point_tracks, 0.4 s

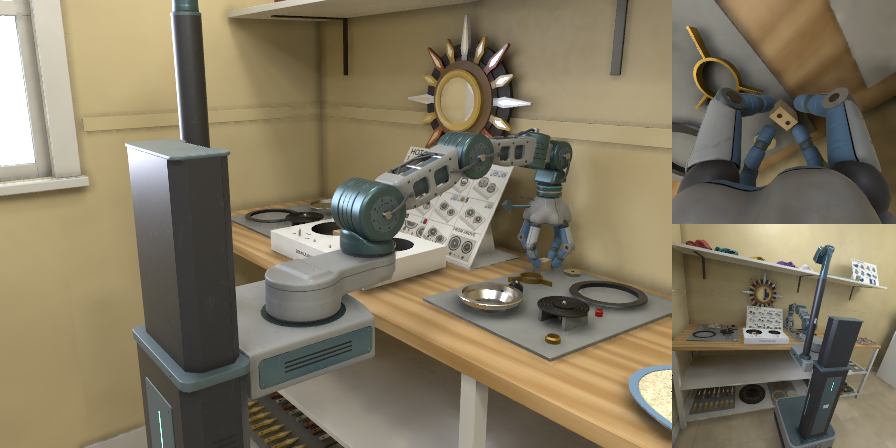R 521 86 1506, 2 97 25, 78 -17 61, 43, tips 0 -31 157, 31 0 157, 0 31 157, -32 0 157. Base. Camera 505, -2 -97 -25
0: (546.6, 210.7, 1.476)
1: (536.0, 259.9, 1.487)
2: (550.2, 254.8, 1.525)
3: (0.000, -0.031, 0.157)
4: (0.031, 0.000, 0.157)
5: (0.000, 0.031, 0.157)
6: (-0.032, 0.000, 0.157)
base: (0.000, 0.000, 0.000)

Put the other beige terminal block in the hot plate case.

0: (546.6, 211.5, 1.477)
1: (539.2, 259.6, 1.496)
2: (547.1, 256.8, 1.517)
3: (0.000, -0.017, 0.157)
4: (0.017, 0.000, 0.157)
5: (0.000, 0.017, 0.157)
6: (-0.018, 0.000, 0.157)
